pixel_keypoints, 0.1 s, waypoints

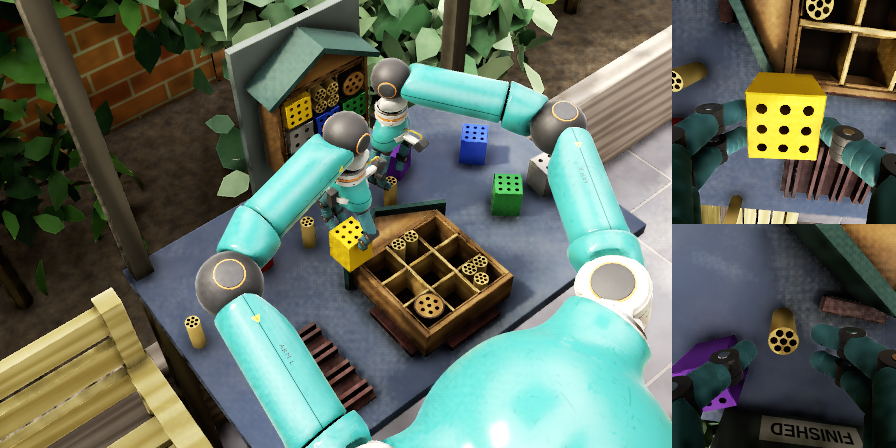R 109 -102 1553, 5 66 75, -62 61 -49, 41, tips 0 -30 146, 12 28 146, -12 28 146. L 25 14 1373, 4 64 76, 65 56 -51, 49, tips 0 33 145, 12 -32 146, -12 -32 146. Base. Camera 1222, -5 -64 -76

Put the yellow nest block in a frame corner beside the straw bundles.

R554355499563407500544437499t500500500i500501500m500501500 L546444500557526503536499498t500482495i500514497m500514497 B500500500
